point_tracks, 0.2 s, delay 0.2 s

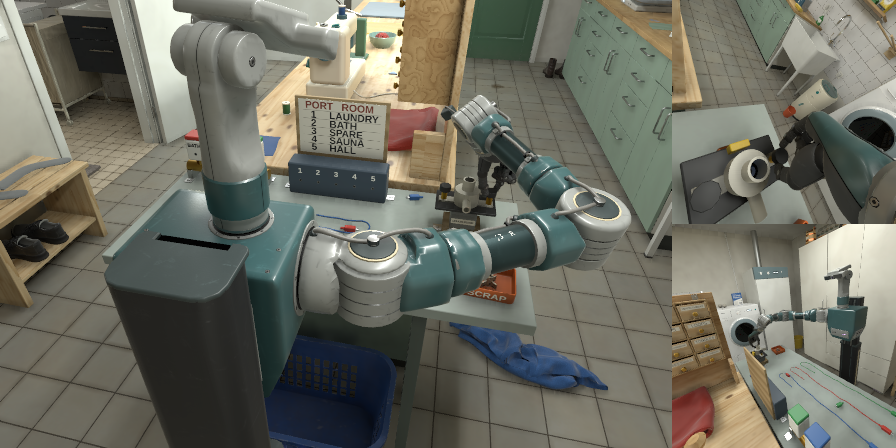R 359 -82 1067, 0 81 58, 89 -26 37, 14, tips 10 27 123, 17 66 125, 6 45 63, -9 42 56, -22 41 52. Base. Camera 1558, 0 -82 -58
0: (501.0, 139.9, 0.997)
1: (484.4, 189.2, 1.061)
2: (495.6, 185.8, 1.073)
3: (0.010, 0.027, 0.123)
4: (0.017, 0.066, 0.125)
5: (0.006, 0.045, 0.063)
6: (-0.009, 0.042, 0.056)
7: (-0.022, 0.041, 0.052)
base: (0.000, 0.000, 0.000)

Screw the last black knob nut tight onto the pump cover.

0: (502.1, 135.9, 0.991)
1: (484.0, 186.0, 1.053)
2: (497.5, 182.0, 1.068)
3: (0.012, 0.022, 0.124)
4: (0.015, 0.072, 0.125)
5: (0.006, 0.044, 0.068)
6: (-0.010, 0.041, 0.060)
7: (-0.021, 0.040, 0.054)
base: (0.000, 0.000, -0.001)
